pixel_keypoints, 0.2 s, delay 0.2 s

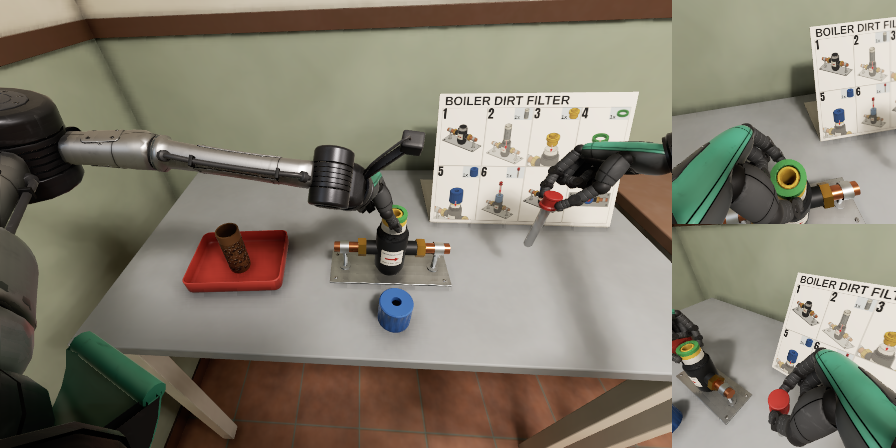R 368 -45 489, -55 70 45, -22 -65 73, 10, tips 15 29 124, 15 64 125, 7 45 62, -10 43 56, -22 42 51. L 106 -17 537, 55 59 59, 7 67 -74, 26, tips 14 -17 124, 15 -71 126, 7 -45 63, -10 -42 56, -22 -41 51. Base. Head 27 38. Camera 503, -4 -74 -67

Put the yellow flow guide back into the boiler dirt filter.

R787370500720464508711453493t501512497i502488497m500500500r500499500l501500500 L524418503559499498553473506t500504500i500496500m500500500r500500500l500500500 B500500500
